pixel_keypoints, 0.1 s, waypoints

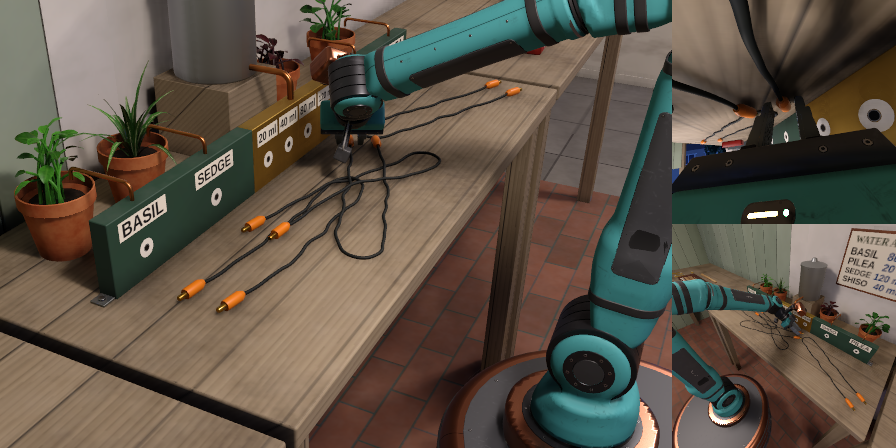R 26 -162 1516, -2 27 96, -100 0 -2, 28. Camera 627, 1 -87 -49

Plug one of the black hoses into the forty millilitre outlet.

R516332500520370500506370500
